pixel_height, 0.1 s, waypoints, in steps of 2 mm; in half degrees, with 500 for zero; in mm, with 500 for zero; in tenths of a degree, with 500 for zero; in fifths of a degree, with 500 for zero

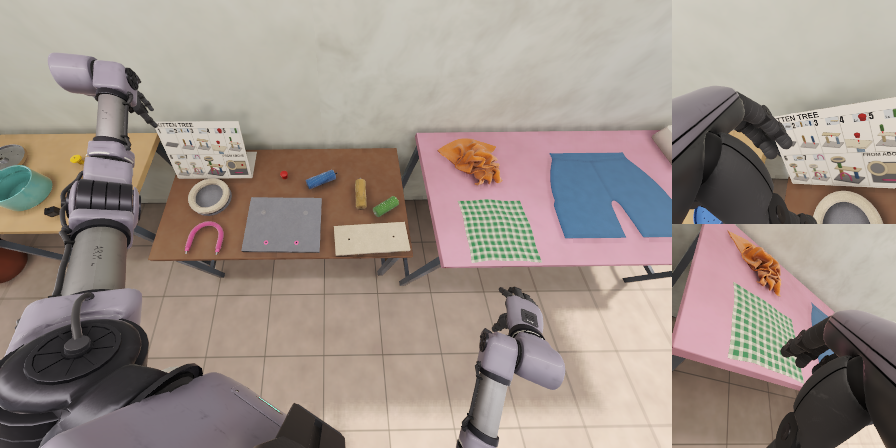R 489 711 31, 24 97 5, 43 -15 89, 96, tips 15 -12 123, 26 105 124, 5 106 125, -16 106 122, -40 102 103. L -590 514 597, 6 100 3, 53 -1 -85, 62, tips 15 -8 124, 24 -85 126, 5 -85 125, -11 -40 66, -27 -38 60. Base. Head 28 67. Camera 1751, 0 92 40, 100 0 0

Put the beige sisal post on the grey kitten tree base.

R500309520500500500500t500500500i500500500m500500500r500500500l500500500 L149115618501501500501t500500500i500500500m500501500r500500499l500500500 B498510483
